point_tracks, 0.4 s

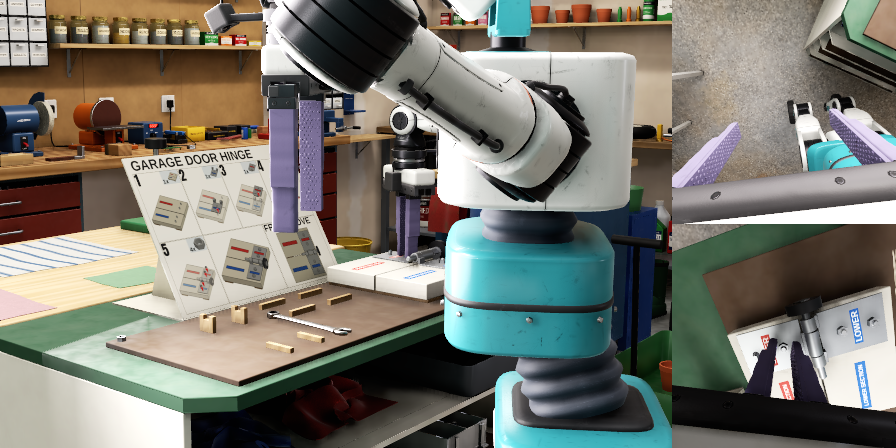R 141 53 1942, 0 99 17, 42 15 -89, 20. L -38 -15 1011, 0 99 17, 16 -16 97, 128. Base. Camera 437, 0 -99 -17
0: (407.4, 189.7, 1.922)
1: (401.5, 248.0, 1.960)
2: (411.4, 251.6, 1.924)
10: (297.5, 90.7, 0.991)
11: (311.3, 198.1, 1.083)
12: (283.3, 219.7, 0.939)
base: (0.000, 0.000, 0.000)

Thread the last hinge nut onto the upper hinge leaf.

0: (405.4, 171.5, 1.912)
1: (399.3, 230.5, 1.950)
2: (409.7, 233.8, 1.915)
10: (297.4, 90.8, 0.991)
11: (311.2, 198.1, 1.083)
12: (283.2, 219.7, 0.939)
